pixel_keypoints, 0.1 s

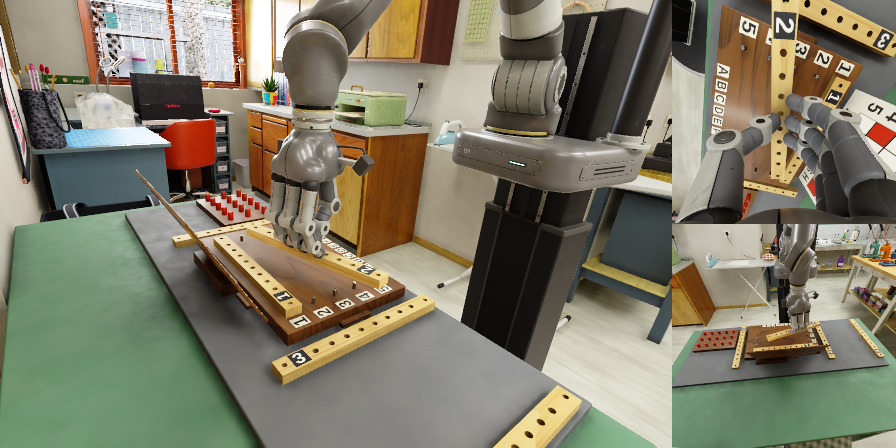R -45 22 606, -6 92 38, -59 27 -76, 4, tips 0 -16 176, 30 11 178, 0 11 178, -30 11 178. Camera 362, 6 -93 -37

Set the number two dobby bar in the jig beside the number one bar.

R452407525456510518447514528t500523490i500489495m500489495r500489495
